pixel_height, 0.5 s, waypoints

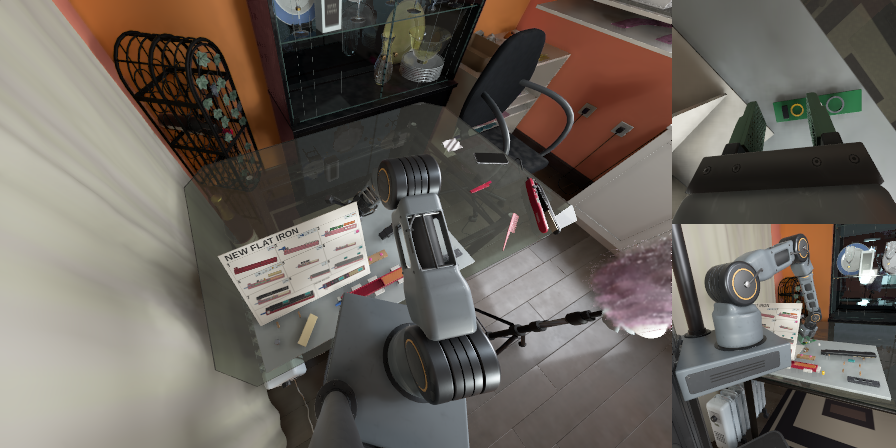R 15 783 490, -47 88 5, 11 0 99, 50. Base. Head 12 58. Camera 828, 0 85 53, 100 0 0

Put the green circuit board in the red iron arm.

R339224036500500500486 B500500500
